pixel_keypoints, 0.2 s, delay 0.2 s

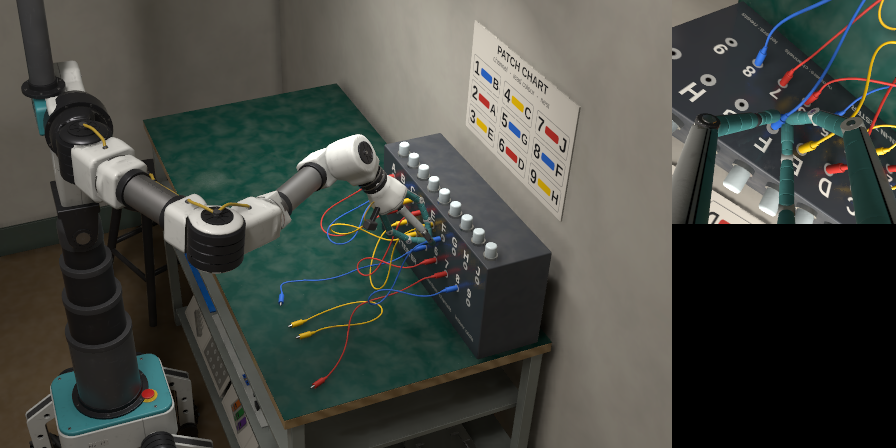R 199 33 2137, 58 57 58, -41 -40 82, 5, tips 0 -11 199, 5 5 198, -3 7 198. Base. Camera 1489, 0 -81 -59

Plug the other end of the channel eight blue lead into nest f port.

R567477494600530496588510505t500527488i470481482m526479484 B500500500
